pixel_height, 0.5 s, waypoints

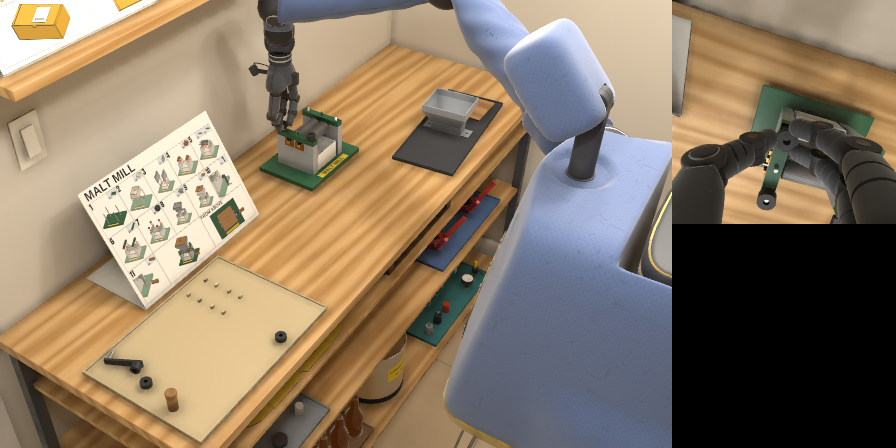R -138 1146 1871, -1 100 0, 35 0 94, 12, tips 0 -18 177, 15 15 177, -15 18 178. Base. Camera 1297, 0 63 78, 100 -1 0

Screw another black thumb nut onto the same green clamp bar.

R281121149500533500488t500509497i500496499m500492497 B500500500
